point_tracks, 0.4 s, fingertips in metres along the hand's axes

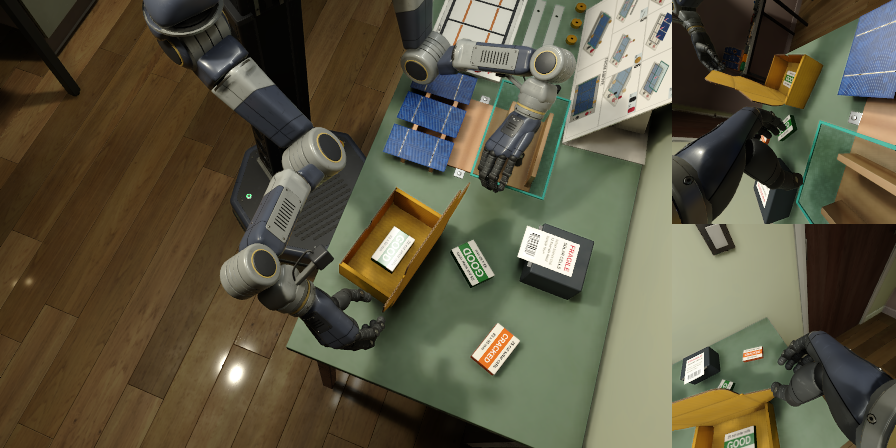R 59 145 923, 61 -9 79, 40 89 -21, 28, tips 15 25 124, 21 68 126, 4 68 125, -12 69 122, -28 71 109. L 355 -112 1171, 21 67 71, 82 -52 25, 74, tips 15 -3 125, 21 -92 126, 4 -92 125, -12 -92 122, -28 -93 108. Base. Camera 1967, -1 -38 -93
0: (325.3, 326.4, 0.828)
1: (363.9, 296.4, 0.928)
2: (375.9, 322.9, 0.917)
3 thumb: (0.015, 0.025, 0.124)
4 index: (0.021, 0.068, 0.126)
5 middle: (0.004, 0.068, 0.125)
6 ring: (-0.012, 0.069, 0.122)
7 little: (-0.028, 0.071, 0.109)
10: (501.5, 125.6, 1.086)
11: (517.6, 159.5, 1.183)
12: (484.9, 181.5, 1.160)
13 thumb: (0.015, -0.003, 0.125)
14 index: (0.021, -0.092, 0.126)
15 middle: (0.004, -0.092, 0.125)
16 ring: (-0.012, -0.092, 0.122)
17 little: (-0.028, -0.093, 0.108)
base: (0.000, 0.000, 0.000)

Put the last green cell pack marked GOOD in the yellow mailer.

0: (325.3, 326.4, 0.828)
1: (363.9, 296.4, 0.928)
2: (375.9, 322.8, 0.918)
3 thumb: (0.015, 0.026, 0.125)
5 middle: (0.004, 0.069, 0.125)
10: (511.3, 158.5, 1.077)
11: (528.5, 193.2, 1.168)
12: (492.6, 213.2, 1.149)
13 thumb: (0.015, -0.002, 0.125)
14 index: (0.021, -0.091, 0.125)
15 middle: (0.004, -0.091, 0.125)
17 little: (-0.028, -0.094, 0.108)
